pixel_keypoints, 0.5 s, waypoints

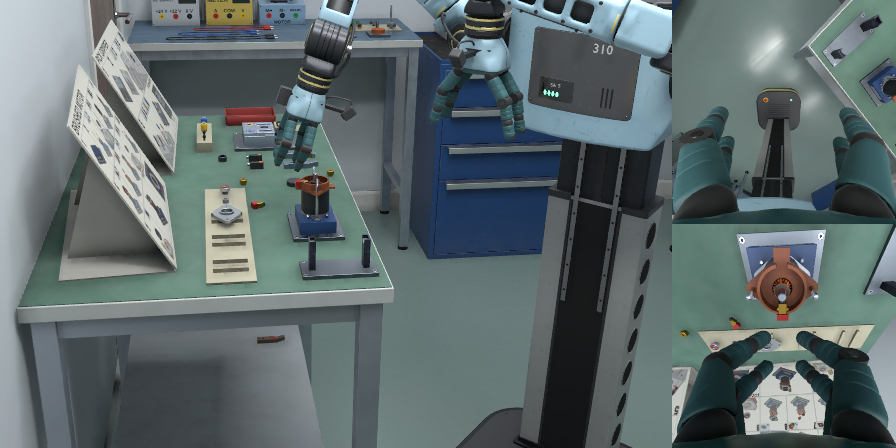R -87 -122 1575, -32 89 33, 11 39 -92, 25, tips 19 -21 131, 19 21 131, -19 21 131, -19 -20 131. L 222 -163 1356, -1 92 40, -80 -25 55, 112, tips 19 66 131, 19 -66 131, -19 -66 131, -19 66 131. Base. Camera 657, 2 -92 -40

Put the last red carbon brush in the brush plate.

R470305501449390502451403499i500500500m500500500r500500500 L645231500603333500677356500 B500500500
